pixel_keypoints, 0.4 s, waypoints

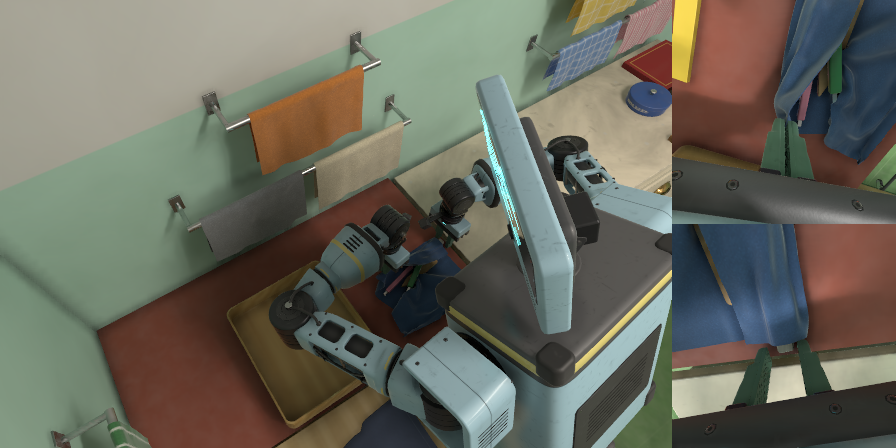R 316 44 1399, 3 56 83, -60 -65 46, 30. L 132 118 1279, 3 56 83, 66 61 -44, 2. Base. Camera 1220, -3 -55 -83

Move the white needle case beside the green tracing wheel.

R612488505611531504599515504 L550529500552570499544559501 B500500500
